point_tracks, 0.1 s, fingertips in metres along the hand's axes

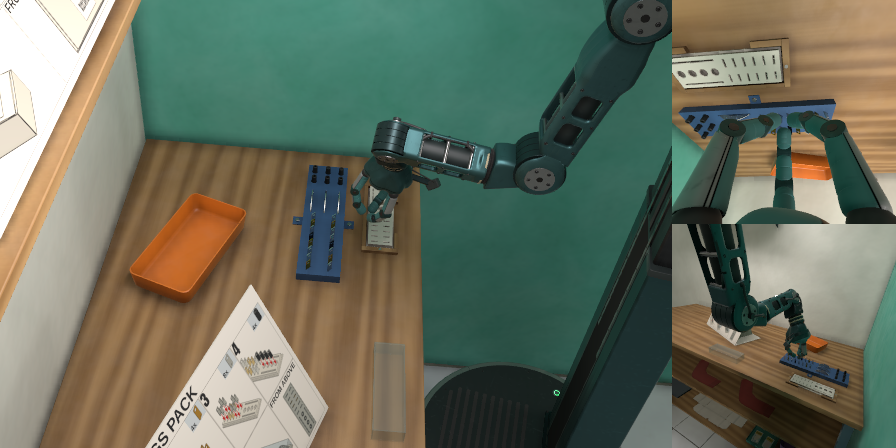R 68 -28 1717, -32 65 69, -58 44 -68, 10, tips 0 -13 152, 11 7 153, -11 7 153. Base. Camera 1292, 6 -71 -70
0: (389.7, 168.2, 1.634)
1: (372.5, 206.1, 1.727)
2: (364.4, 212.4, 1.707)
3 thumb: (0.000, -0.013, 0.152)
4 index: (0.011, 0.007, 0.153)
5 middle: (-0.011, 0.007, 0.153)
base: (0.000, 0.000, 0.000)

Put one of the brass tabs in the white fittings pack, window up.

0: (390.5, 168.2, 1.633)
1: (373.3, 206.0, 1.726)
2: (365.1, 212.4, 1.706)
3 thumb: (0.000, -0.013, 0.153)
4 index: (0.012, 0.007, 0.152)
5 middle: (-0.012, 0.007, 0.153)
base: (0.046, 0.001, 0.036)
